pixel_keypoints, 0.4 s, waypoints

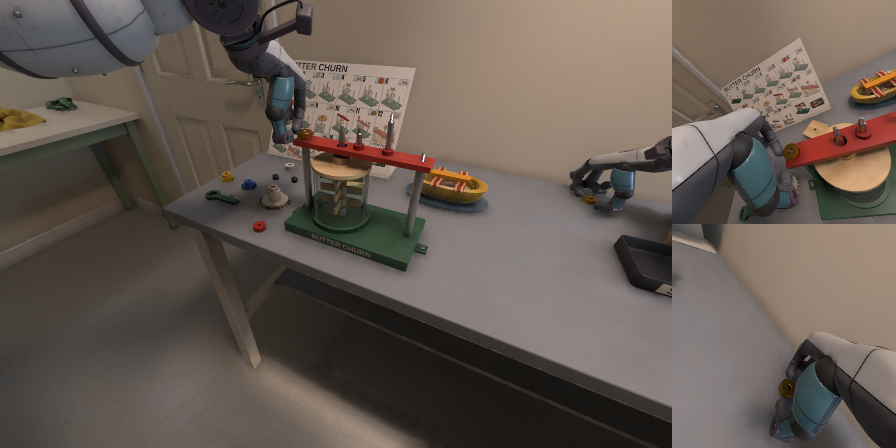R 639 -54 687, 0 79 61, -6 -61 79, 24, tips 24 27 133, 25 89 135, 9 54 93. L -87 -166 521, 0 79 62, -20 60 -77, 15, tips 27 -33 133, 26 -83 136, 9 -54 92. Base. Camera 373, 0 -79 -61

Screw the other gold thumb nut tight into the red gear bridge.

R779402503757476498741460507t500500500i499501500m500499500 L461265512464375510470365510t497500500i500500500m500500499 B500500500
